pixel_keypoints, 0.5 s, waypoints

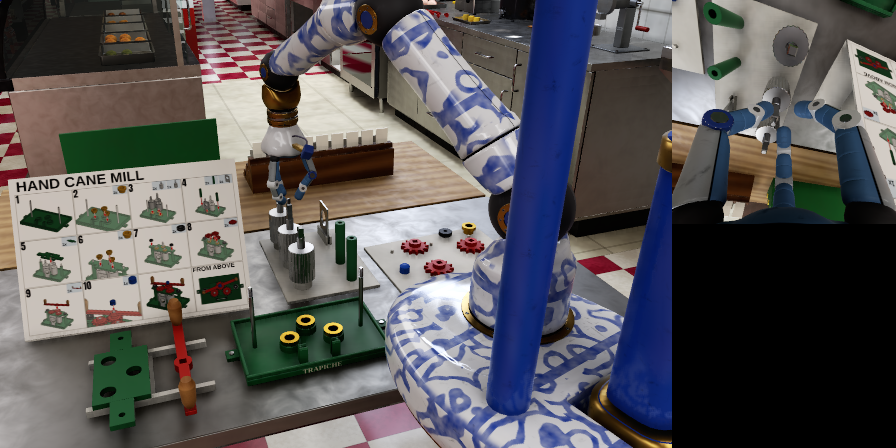R -99 -62 1247, 2 90 44, -100 5 -5, 27, tips 0 -22 146, 19 11 146, -19 11 146. Base. Camera 689, -1 -90 -44

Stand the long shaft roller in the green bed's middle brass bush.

R448366518463448518438449518t500500500i500500500m500500500 B500500500
